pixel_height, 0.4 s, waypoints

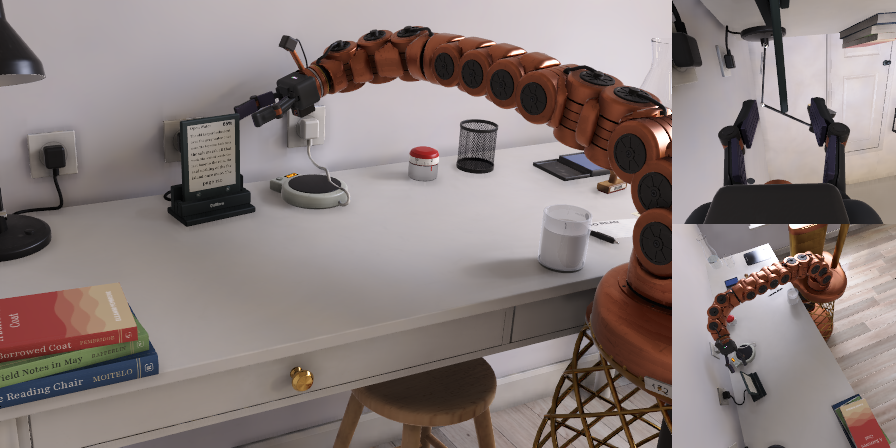R -142 458 1586, -77 30 -56, 57 -6 -82, 55. Camera 636, 1 39 92, 100 -3 0

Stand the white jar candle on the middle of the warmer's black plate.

R292110191510494448515
